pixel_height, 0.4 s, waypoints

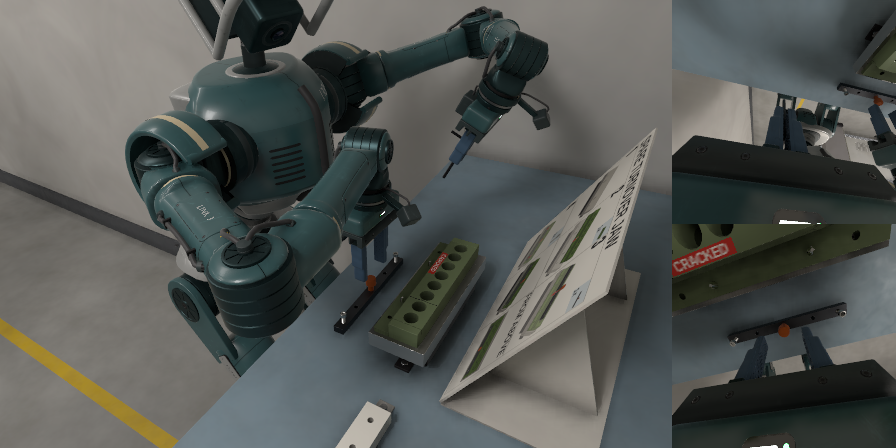R 25 518 659, 0 100 -1, -59 -1 -80, 49. L 198 415 837, -36 90 25, -55 1 -83, 5. Base. Camera 586, -4 55 83, 100 6 0

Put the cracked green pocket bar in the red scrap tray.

R379239125513555496526 L457154171500500500495 B500500500
